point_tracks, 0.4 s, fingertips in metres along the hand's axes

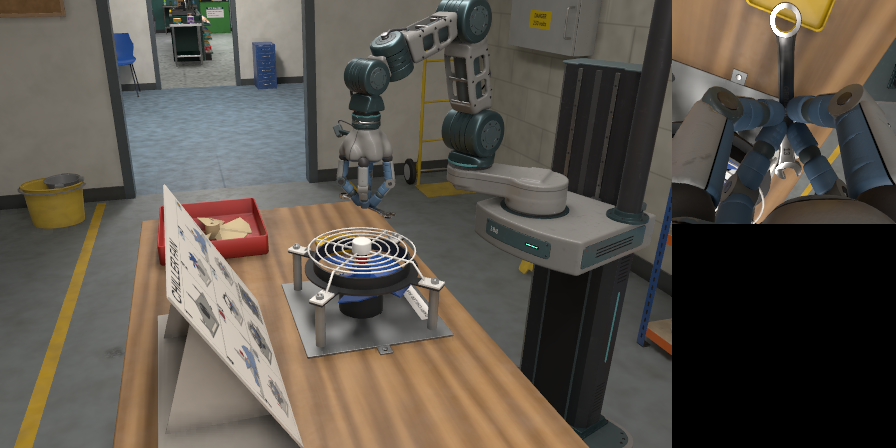R 63 -53 1279, 1 93 38, 99 5 -14, 10, tips 0 -12 155, 16 0 156, 0 17 157, -10 0 157. Base. Camera 597, -1 -92 -38
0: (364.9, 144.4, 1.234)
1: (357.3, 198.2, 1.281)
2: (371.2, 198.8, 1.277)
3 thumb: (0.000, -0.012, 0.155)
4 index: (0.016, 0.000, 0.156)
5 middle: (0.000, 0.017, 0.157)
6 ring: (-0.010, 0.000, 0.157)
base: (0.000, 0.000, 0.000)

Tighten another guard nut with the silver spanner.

0: (362.7, 160.2, 1.256)
1: (357.5, 212.3, 1.304)
2: (366.4, 213.0, 1.299)
3 thumb: (0.000, -0.001, 0.148)
4 index: (-0.007, 0.000, 0.142)
5 middle: (0.000, -0.010, 0.141)
6 ring: (0.016, 0.000, 0.139)
